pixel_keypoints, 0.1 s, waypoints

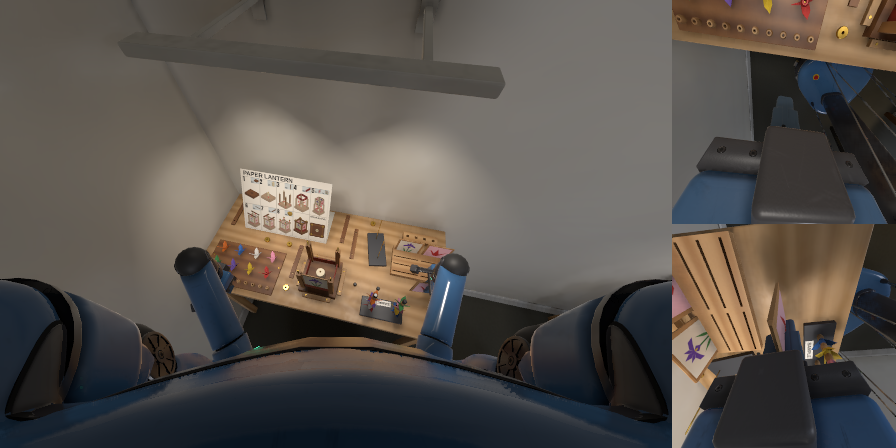R 346 243 842, 1 53 84, -13 84 -53, 8. L -359 215 750, -1 54 84, 96 24 -14, 0. Base. Camera 965, 0 -54 -84

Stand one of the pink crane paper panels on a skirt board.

R583570473573584473575590479 L376577500397596500389593502 B500500500
